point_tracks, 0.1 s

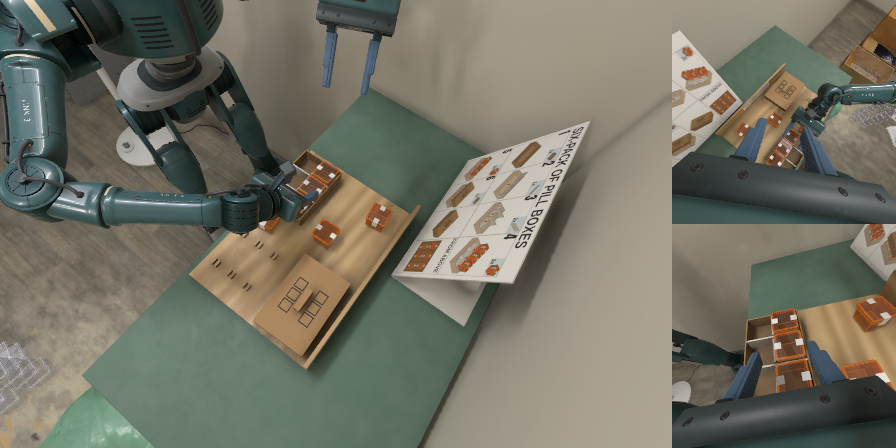R -81 -83 755, 41 -30 86, 82 54 -20, 63. L 16 -218 512, -17 90 41, -98 -19 1, 48. Camera 739, 8 -43 -90
0: (269.0, 198.9, 0.651)
1: (285.0, 177.0, 0.763)
2: (314.2, 195.8, 0.746)
10: (360.8, -10.4, 0.463)
11: (323.5, 77.6, 0.512)
12: (366.7, 85.8, 0.512)

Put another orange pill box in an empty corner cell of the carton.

0: (251.5, 210.4, 0.628)
1: (267.5, 186.8, 0.742)
2: (299.0, 205.3, 0.727)
10: (360.7, -10.4, 0.463)
11: (323.4, 77.6, 0.512)
12: (366.7, 85.8, 0.512)
